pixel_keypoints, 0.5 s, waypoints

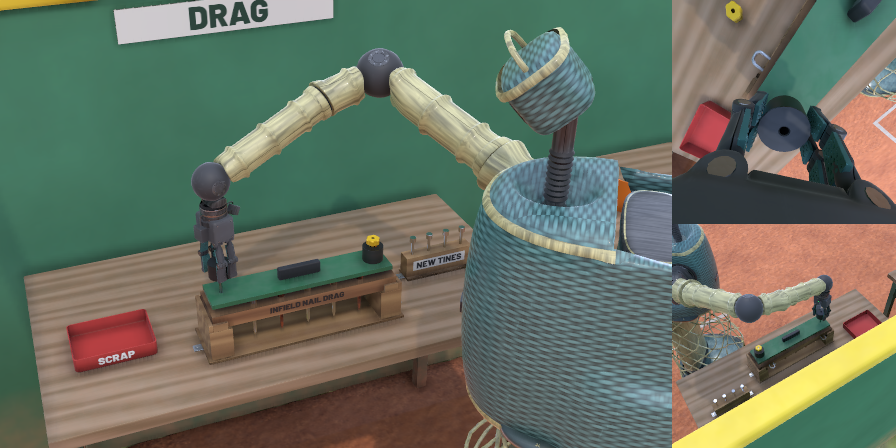R -279 104 2056, 1 86 50, 66 37 -65, 52. Camera 2116, 0 -86 -51

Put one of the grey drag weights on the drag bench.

R369459493366518492381533495
